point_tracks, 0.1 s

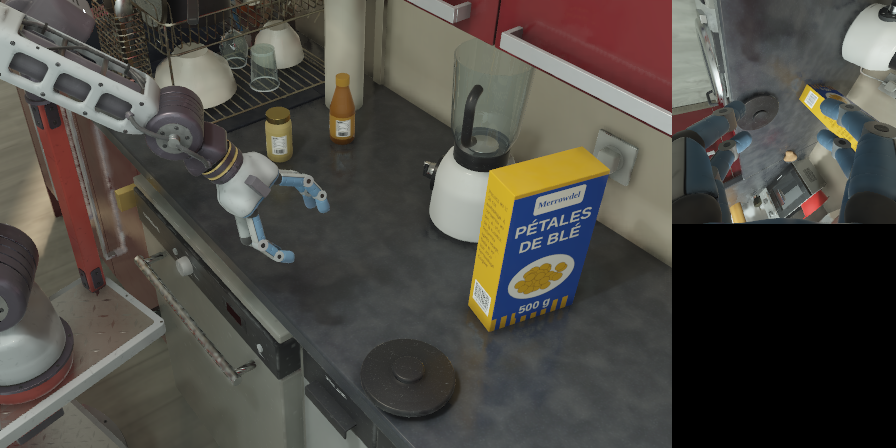R -58 5 1157, 62 55 56, 56 -81 18, 74, tips 18 -46 147, 18 44 147, -18 44 147, -18 -44 147. Base. Camera 1877, 0 -77 -64
0: (242.0, 179.7, 1.089)
1: (278.6, 251.6, 1.149)
2: (314.2, 201.1, 1.165)
3: (0.018, -0.046, 0.147)
4: (0.018, 0.044, 0.147)
5: (-0.018, 0.044, 0.147)
6: (-0.018, -0.044, 0.147)
base: (0.000, 0.000, 0.000)

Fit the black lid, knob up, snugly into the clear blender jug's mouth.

0: (261.1, 214.5, 1.092)
1: (306.7, 284.2, 1.138)
2: (336.7, 229.4, 1.160)
3: (0.018, -0.045, 0.147)
4: (0.018, 0.045, 0.147)
5: (-0.018, 0.045, 0.147)
6: (-0.018, -0.045, 0.147)
